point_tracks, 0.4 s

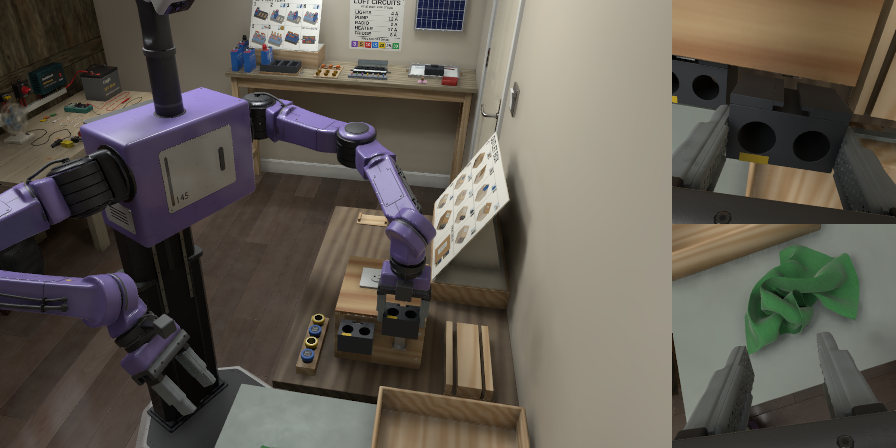R -230 276 867, 60 77 23, -33 50 -80, 50. L 136 191 1097, -1 84 54, 98 11 -15, 75. Base. Camera 934, 1 -84 -54
0: (145.0, 339.1, 0.839)
1: (206.2, 375.7, 0.895)
2: (182.8, 408.3, 0.839)
10: (405.6, 269.2, 1.033)
11: (423.7, 318.3, 1.090)
12: (377.9, 311.9, 1.105)
base: (0.000, 0.000, 0.000)

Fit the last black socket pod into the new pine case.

0: (145.1, 338.6, 0.840)
1: (206.3, 375.2, 0.896)
2: (182.9, 407.7, 0.840)
10: (405.3, 272.3, 1.038)
11: (421.3, 320.8, 1.095)
12: (380.3, 315.4, 1.108)
